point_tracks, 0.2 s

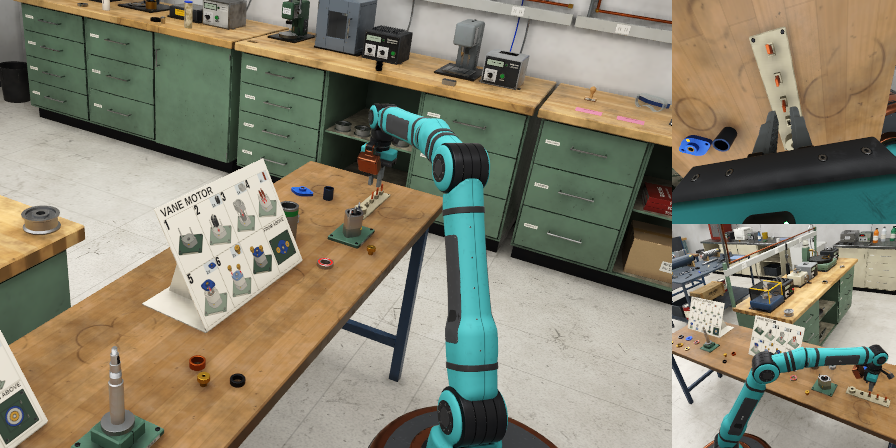R 128 -138 2226, -10 89 44, 90 28 -35, 18. Camera 924, 11 -89 -44
0: (378.6, 147.0, 2.174)
1: (368.6, 179.8, 2.233)
2: (379.1, 182.7, 2.220)

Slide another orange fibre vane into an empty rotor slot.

0: (378.3, 148.6, 2.176)
1: (368.3, 181.2, 2.235)
2: (378.7, 184.1, 2.222)
